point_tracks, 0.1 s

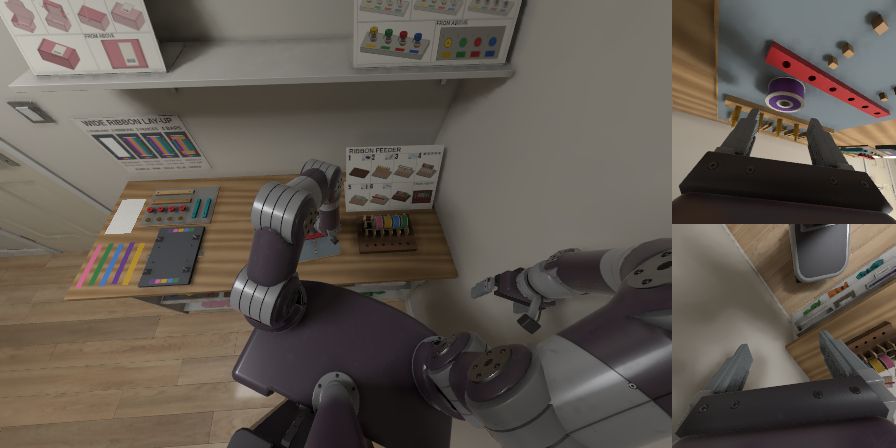R 418 197 583, 0 51 86, -93 -31 18, 94. L -102 -11 986, -37 -7 93, -83 47 -29, 66. Base. Head 21 59. Camera 910, 0 -51 -86
0: (529.8, 286.1, 0.480)
1: (519.2, 307.0, 0.573)
2: (472.5, 290.7, 0.594)
10: (320.1, 222.5, 0.875)
11: (303.2, 225.2, 0.974)
12: (320.1, 216.0, 0.999)
base: (0.000, 0.000, 0.000)
head: (0.367, 1.031)

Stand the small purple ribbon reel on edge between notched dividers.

0: (529.7, 286.0, 0.481)
1: (519.1, 306.9, 0.573)
2: (472.4, 290.6, 0.594)
10: (320.8, 223.7, 0.885)
11: (304.0, 226.3, 0.983)
12: (320.7, 217.2, 1.008)
